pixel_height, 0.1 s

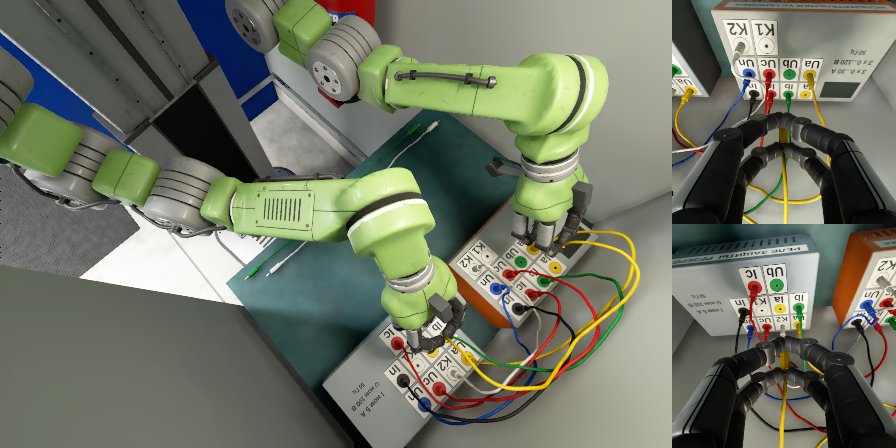R 115 505 -4, 34 84 -42, 78 0 62, 0, tips 18 -3 145, 18 5 146, -18 9 144, -18 -7 144. L 305 507 130, 37 83 -41, 74 0 68, 0, tips 19 3 145, 18 -6 146, -18 -7 146, -18 8 146. Base. Camera 746, -6 95 30, 100 6 0

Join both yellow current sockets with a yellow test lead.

R438337231503508503500t500535471i500451452m500453459r500546458 L573241230501500500500t500465471i500550451m500551450r500449451
